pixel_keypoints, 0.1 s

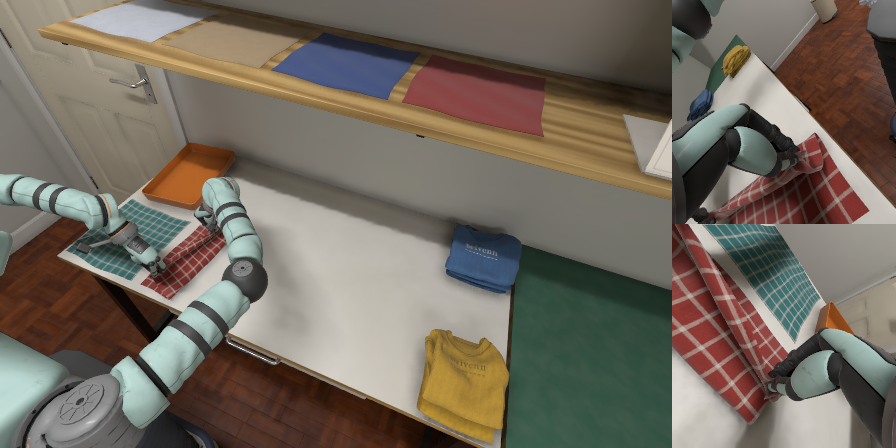R -371 14 1030, 8 63 77, -91 -27 31, 0, tips 12 32 105, 18 40 105, 3 40 106. L -473 128 895, -5 68 73, -92 -31 23, 0, tips 11 -35 104, 18 -42 105, 2 -42 106. Base. Camera 1641, 5 -67 -74

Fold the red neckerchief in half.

R360466509379508508373505508t507540475i495473482m502486490 L300531511315571510321575510t507464476i496527483m503514491 B500500500
